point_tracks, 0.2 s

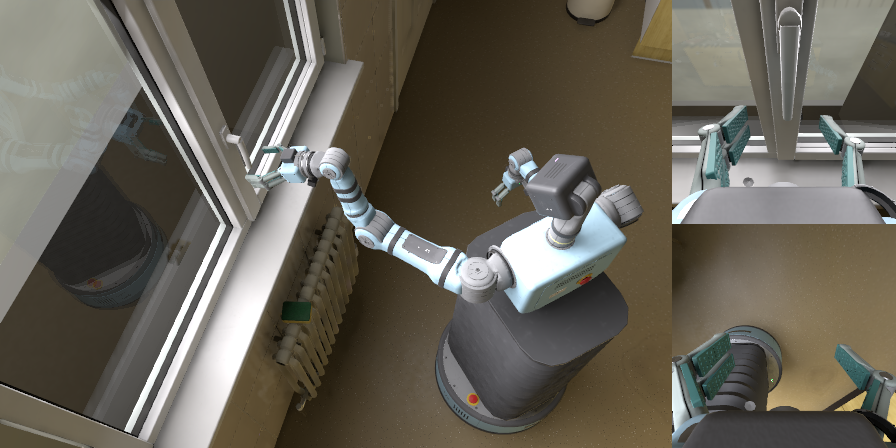R 640 -109 2168, 14 45 88, 89 -44 8, 120. L -197 -153 1564, -84 -4 54, 31 -85 42, 89. Camera 2611, -10 -47 -88
0: (515.7, 175.9, 2.062)
1: (494.9, 201.5, 2.163)
2: (528.5, 184.5, 2.174)
10: (296.5, 163.6, 1.499)
11: (267.0, 147.8, 1.587)
12: (251.9, 181.5, 1.541)

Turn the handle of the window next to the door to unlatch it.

0: (515.6, 175.8, 2.062)
1: (494.7, 201.4, 2.163)
2: (528.4, 184.5, 2.173)
10: (283.1, 160.3, 1.507)
11: (255.8, 145.8, 1.599)
12: (240.4, 179.3, 1.553)
